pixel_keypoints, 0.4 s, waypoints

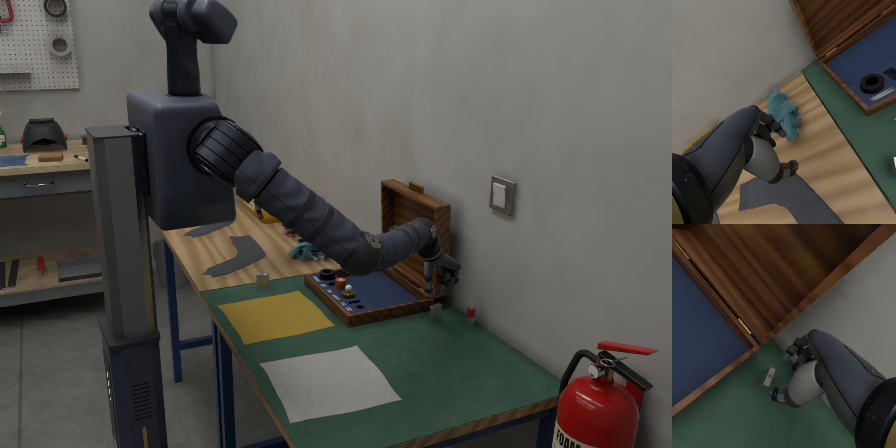R 273 180 1705, -1 95 31, 71 -21 67, 30, tips 15 16 124, 15 78 125, 7 44 74, -10 40 66, -21 39 60. L -212 -31 2012, -1 95 31, -88 14 -46, 26, tips 15 -19 124, 15 -75 125, 6 -44 74, -10 -40 66, -21 -39 60. Camera 1607, 1 -95 -31

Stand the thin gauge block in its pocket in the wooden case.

R601560508594625510603618506t500500500i500499500m500500500r500500500l500500500 L432430500427486501439483499t500499500i500499500m500500499r500500499l500500500
